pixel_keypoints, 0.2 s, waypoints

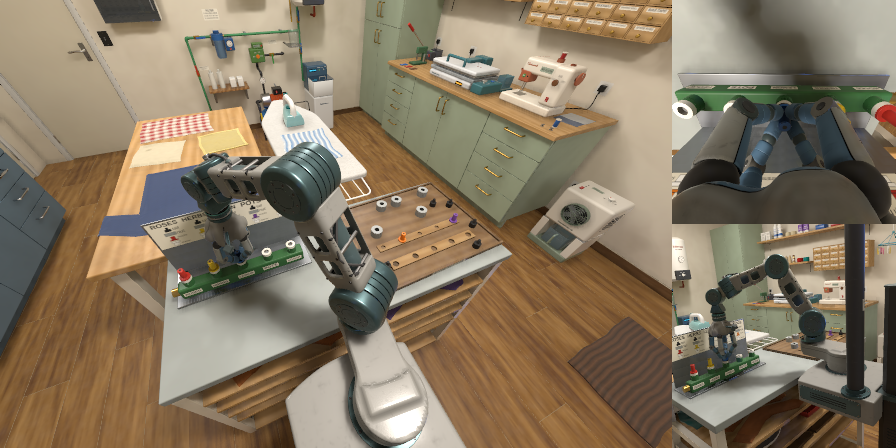R -290 89 735, 0 70 72, -93 -26 25, 10, tips 0 -14 157, 16 0 157, 0 15 158, -14 0 157. Base. Head -23 46. Camera 704, 0 -70 -72

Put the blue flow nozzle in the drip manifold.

R390504504405546506400543502t500509495i487500493m500484491r515500491 B500500500
